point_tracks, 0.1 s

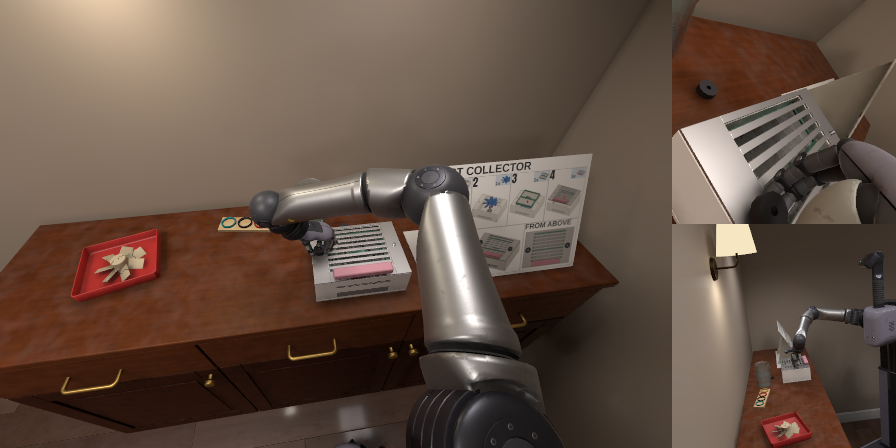R -41 63 675, 0 70 72, 94 -24 24, 18, tips 11 23 105, 20 54 105, 6 53 105, -9 36 47. Base. Head -33 46. Camera 1485, 0 -70 -72
0: (316.1, 213.2, 0.589)
1: (310.8, 250.8, 0.670)
2: (325.7, 246.6, 0.680)
3: (0.011, 0.023, 0.105)
4: (0.020, 0.054, 0.105)
5: (0.006, 0.053, 0.105)
6: (-0.009, 0.036, 0.047)
base: (0.000, 0.000, 0.000)
head: (-0.584, 0.798)

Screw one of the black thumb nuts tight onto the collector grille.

0: (314.9, 213.8, 0.589)
1: (312.8, 248.1, 0.677)
2: (321.9, 250.2, 0.673)
3: (0.015, 0.039, 0.100)
4: (0.018, 0.045, 0.102)
5: (0.005, 0.047, 0.103)
